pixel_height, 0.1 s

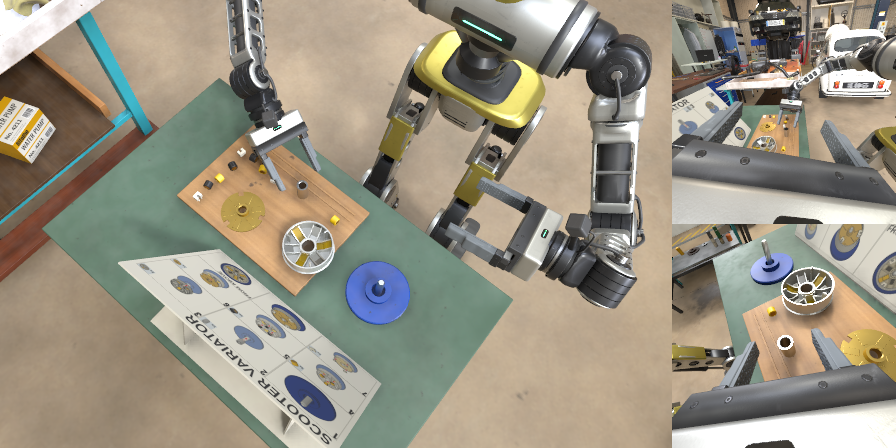R -50 937 503, 44 61 -66, -83 0 -55, 74. L 223 695 322, -83 7 56, 55 30 78, 110. Base. Camera 1002, 3 92 39, 100 -3 0

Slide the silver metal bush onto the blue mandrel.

R300182044500500500468 L470207307
